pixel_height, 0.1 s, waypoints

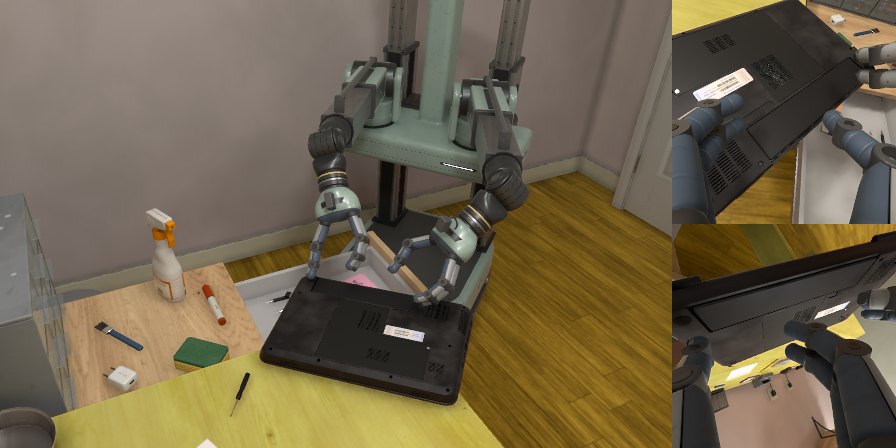R 26 675 898, 17 67 -73, 92 -37 -13, 68, tips 0 -77 145, 12 8 147, -12 8 146. L 141 683 853, -72 62 -31, -50 -14 85, 70, tips 0 44 145, 12 -43 147, -12 -43 147. Camera 1000, 0 55 84, 100 -1 0

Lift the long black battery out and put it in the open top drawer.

R348269311501500501499t500501500i500500500m500501500 L405283308501501501515t500508500i500492500m500492500
